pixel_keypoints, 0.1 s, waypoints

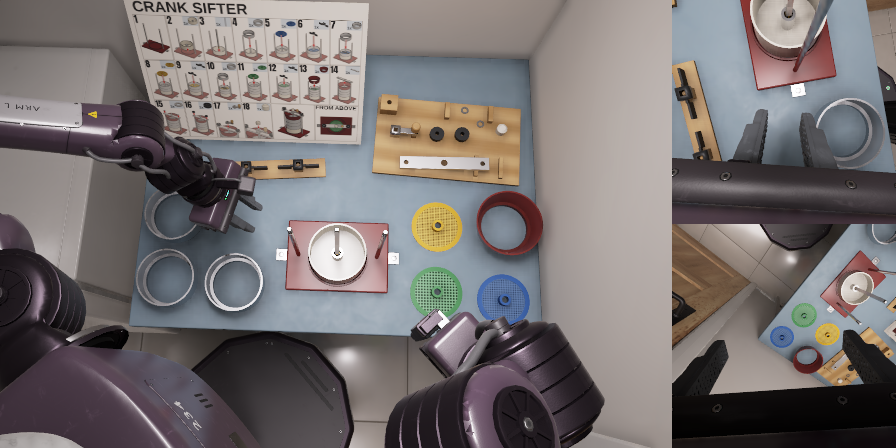R 127 154 567, 0 24 97, -66 -73 18, 110. L -150 -13 995, 40 34 85, -29 93 -23, 30. Base. Camera 1109, 0 -24 -97

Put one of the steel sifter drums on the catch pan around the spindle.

R657730501 L356474566393539548407505547 B500500501
